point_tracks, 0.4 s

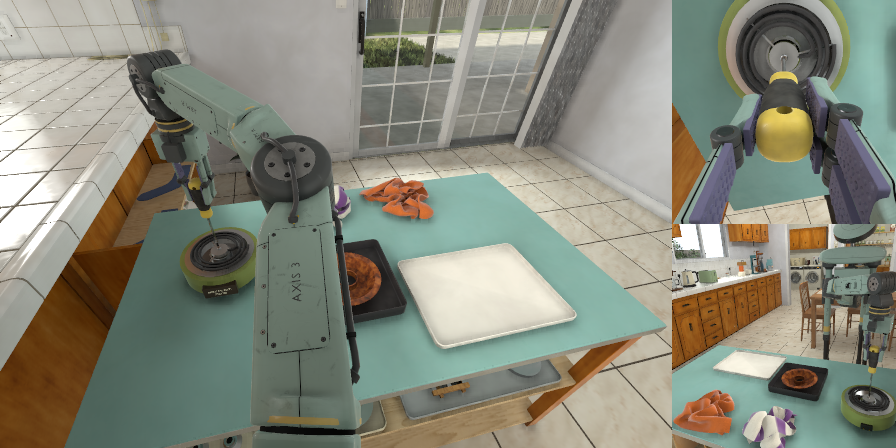R -307 -71 683, 0 76 65, 100 3 -3, 31. Base. Head -22 40. Camera 642, 0 -77 -64
0: (180.9, 141.4, 0.606)
1: (187.1, 191.2, 0.684)
2: (209.6, 191.8, 0.682)
base: (0.000, 0.000, 0.000)
head: (-0.383, 0.698)

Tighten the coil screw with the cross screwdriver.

0: (181.6, 141.1, 0.606)
1: (194.8, 193.2, 0.678)
2: (203.2, 189.1, 0.690)
